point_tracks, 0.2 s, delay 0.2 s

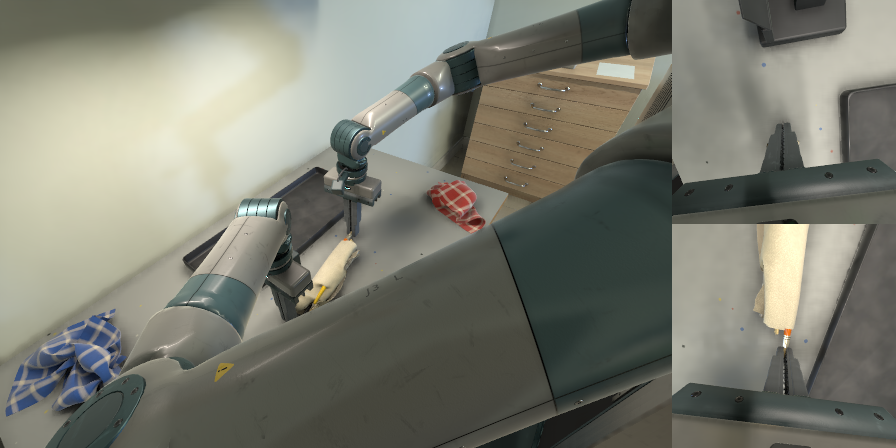R 45 16 847, 5 74 67, -86 -31 40, 3. L -98 187 667, 5 74 67, -78 -39 49, 2. Base. Camera 1378, -5 -74 -67
0: (351.4, 192.3, 0.767)
1: (356.0, 230.4, 0.843)
2: (348.1, 227.6, 0.852)
10: (278.0, 277.1, 0.586)
11: (283.9, 310.6, 0.672)
12: (291.6, 316.3, 0.661)
base: (0.000, 0.000, 0.000)

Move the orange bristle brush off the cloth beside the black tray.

0: (354.0, 189.3, 0.773)
1: (357.6, 227.2, 0.850)
2: (350.9, 224.8, 0.858)
10: (278.0, 277.2, 0.586)
11: (284.2, 310.9, 0.672)
12: (291.2, 316.2, 0.662)
base: (0.000, 0.000, -0.001)
